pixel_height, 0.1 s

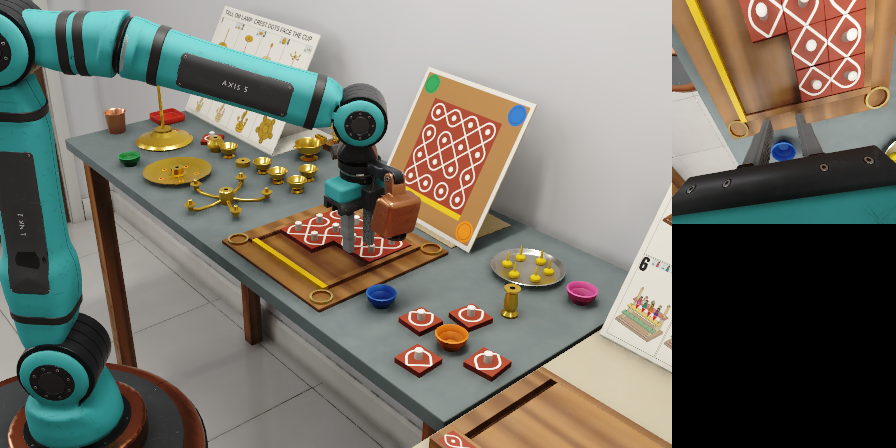R 36 628 1137, 0 100 1, 79 0 61, 32. Camera 703, 0 46 89, 100 0 0

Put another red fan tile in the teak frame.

R387260074499500500500
